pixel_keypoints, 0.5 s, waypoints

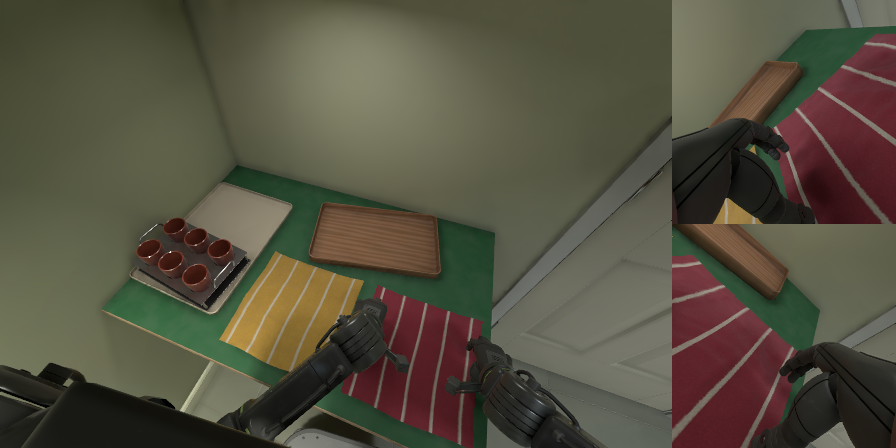R 278 293 604, 0 63 77, 38 -72 58, 66, tips 13 -1 105, 20 77 105, 5 78 105, -9 33 56, -18 33 50. L 83 230 650, 1 63 77, -37 72 -59, 61, tips 13 -3 105, 20 -77 106, 5 -76 105, -8 -34 55, -18 -33 50. Base. Head 14 50. Camera 684, 0 -65 -76

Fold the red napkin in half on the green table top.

R653690528629739534632691514t501518499i500491500m500491500r500500498l500500499 L541628532531683532540638524t500500500i499501500m500500501r500500500l500500500 B500500500
